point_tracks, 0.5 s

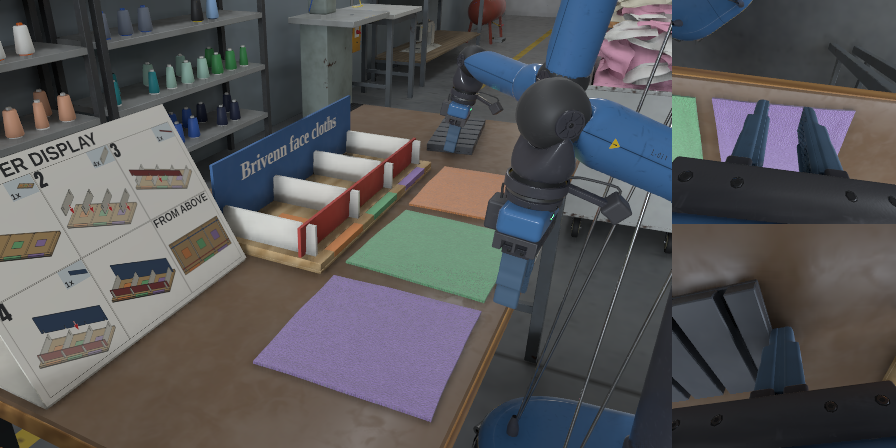R 297 -202 1560, -16 86 49, -34 42 -84, 0. L 217 79 741, -6 88 47, -52 38 -77, 30. Base. Camera 527, -1 -90 -44
0: (461.3, 101.2, 1.501)
1: (449.9, 144.2, 1.568)
2: (448.5, 146.6, 1.551)
10: (531.2, 200.1, 0.684)
11: (504.7, 297.0, 0.722)
12: (516.6, 278.0, 0.760)
base: (0.000, 0.000, 0.000)

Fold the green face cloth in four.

0: (461.0, 77.0, 1.439)
1: (450.4, 120.9, 1.522)
2: (446.5, 127.1, 1.474)
10: (531.3, 199.9, 0.684)
11: (504.7, 296.8, 0.722)
12: (516.6, 277.9, 0.760)
